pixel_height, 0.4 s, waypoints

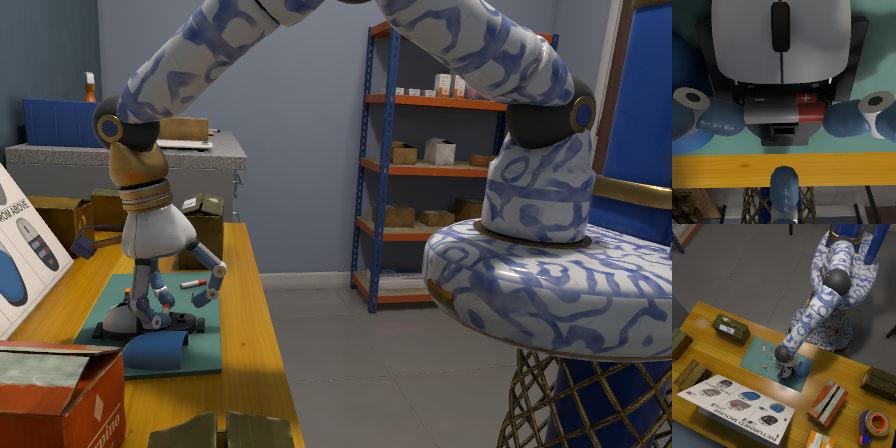R -194 279 601, 22 97 6, 28 -12 95, 46, tips 0 -33 133, 28 17 133, -23 14 131. Base. Camera 312, 1 23 97, 100 -6 0

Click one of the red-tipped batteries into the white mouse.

R178313029500499500510t500494504i505502507m498502501 B500500500
